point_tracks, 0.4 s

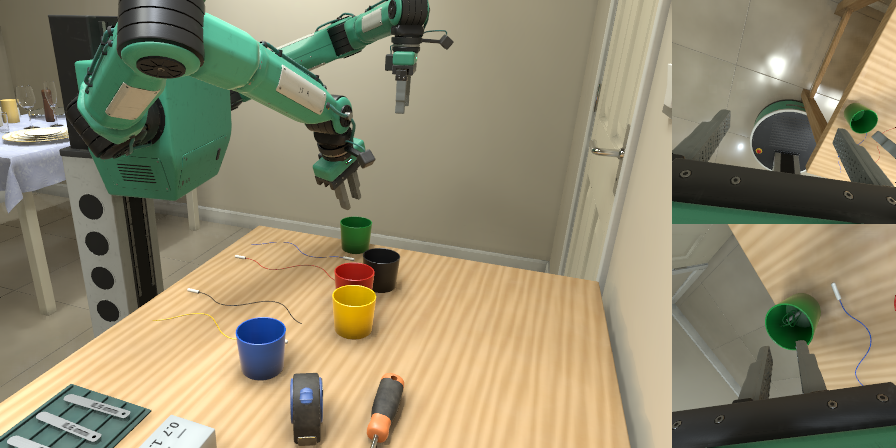R 30 -54 1083, 22 71 66, -63 62 -46, 26. L 159 -285 1225, -2 93 37, -21 35 -91, 110. Camera 467, 2 -93 -36
0: (337.0, 151.5, 1.003)
1: (356.0, 191.0, 1.094)
2: (342.5, 204.1, 1.072)
10: (404.9, 50.5, 1.181)
11: (398.9, 107.6, 1.166)
12: (403.9, 99.8, 1.284)

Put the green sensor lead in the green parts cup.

0: (337.2, 110.2, 0.971)
1: (361.9, 149.5, 1.070)
2: (337.4, 172.1, 1.032)
10: (405.0, 50.6, 1.181)
11: (399.0, 107.6, 1.166)
12: (404.0, 99.9, 1.284)
